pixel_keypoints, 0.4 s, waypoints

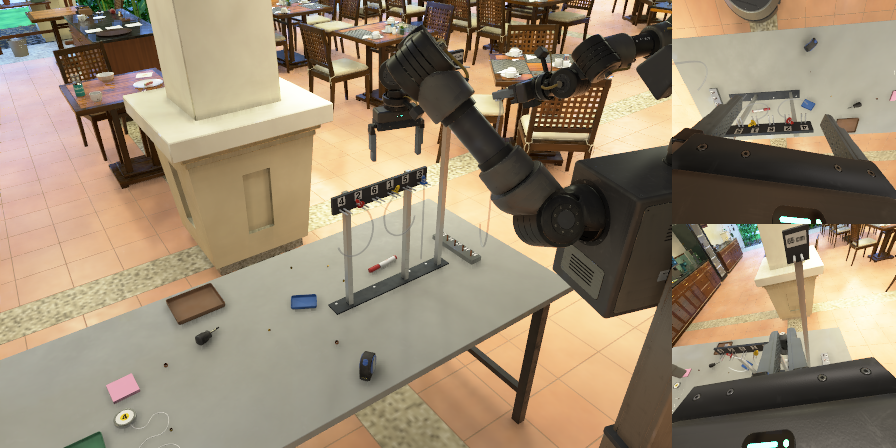R 444 -352 1430, -56 -6 82, 78 -36 51, 11. L 154 -183 1352, 4 85 53, -96 17 -20, 110. Base. Camera 1194, -4 -85 -53

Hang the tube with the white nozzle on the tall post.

R690286503650299505655296501 L559325500
